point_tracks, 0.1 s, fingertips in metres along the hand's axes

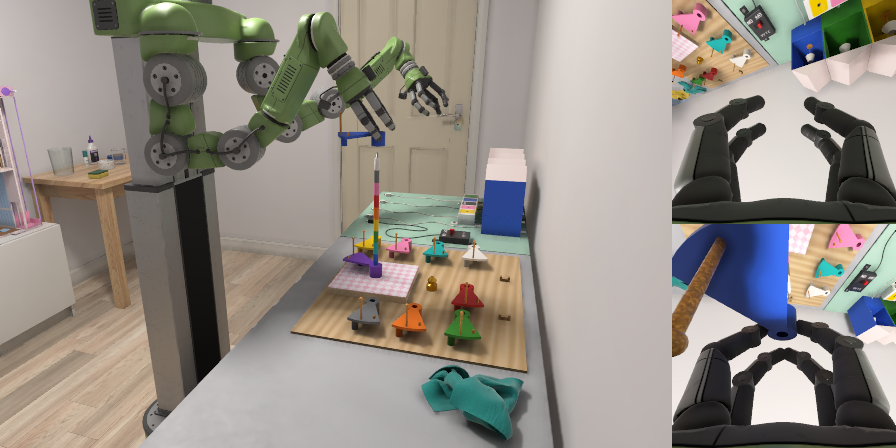R 108 -214 1090, 58 79 20, 11 -32 94, 23, tips 18 -21 146, 18 18 146, -18 5 146, -18 -5 146. L 323 -378 1565, 47 83 -29, 76 -21 62, 43, tips 18 30 147, 18 -29 146, -18 -30 147, -18 30 146. Base. Camera 1310, -1 -95 -31
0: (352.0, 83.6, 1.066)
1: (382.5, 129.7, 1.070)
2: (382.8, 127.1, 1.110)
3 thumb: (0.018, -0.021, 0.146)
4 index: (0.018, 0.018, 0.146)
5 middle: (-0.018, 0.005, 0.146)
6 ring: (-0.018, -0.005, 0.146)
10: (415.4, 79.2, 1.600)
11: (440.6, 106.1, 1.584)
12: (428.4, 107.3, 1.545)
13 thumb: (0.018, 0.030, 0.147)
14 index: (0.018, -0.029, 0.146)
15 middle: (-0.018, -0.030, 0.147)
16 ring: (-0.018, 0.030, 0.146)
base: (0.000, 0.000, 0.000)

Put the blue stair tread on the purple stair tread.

0: (351.1, 84.8, 1.071)
1: (381.1, 130.6, 1.082)
2: (381.4, 128.7, 1.109)
3 thumb: (0.019, 0.001, 0.136)
4 index: (0.019, -0.013, 0.131)
5 middle: (-0.018, -0.027, 0.125)
6 ring: (-0.018, 0.027, 0.125)
10: (415.5, 79.1, 1.599)
11: (440.7, 106.2, 1.583)
12: (428.5, 107.4, 1.544)
14 index: (0.018, -0.029, 0.147)
16 ring: (-0.018, 0.030, 0.147)
